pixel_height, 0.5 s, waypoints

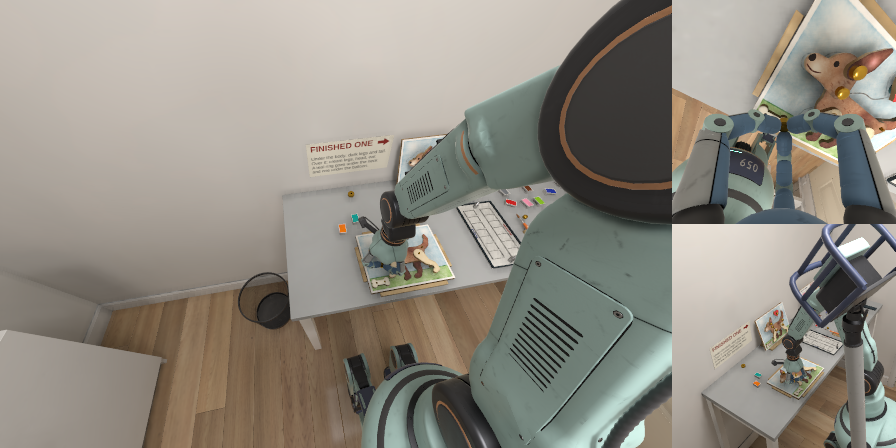R 130 593 283, 0 100 0, 97 1 23, 9, tips 0 -13 133, 11 6 133, -11 7 133. Base. Camera 665, 0 81 58, 100 0 0

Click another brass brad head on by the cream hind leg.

R418243070501523499491t500502498i497498498m502498498 B500500500
